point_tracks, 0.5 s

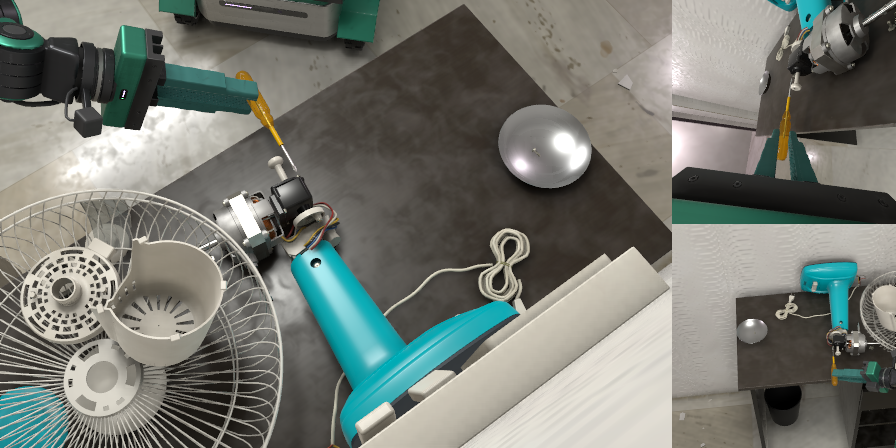R -116 -161 958, 89 7 44, -41 52 75, 17. Camera 901, 0 -35 -94
0: (148.5, 81.9, 0.905)
1: (248.1, 86.9, 0.945)
2: (238.8, 105.6, 0.972)

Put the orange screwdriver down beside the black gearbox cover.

0: (149.1, 111.3, 0.962)
1: (241.9, 96.4, 0.957)
2: (243.8, 104.0, 0.976)
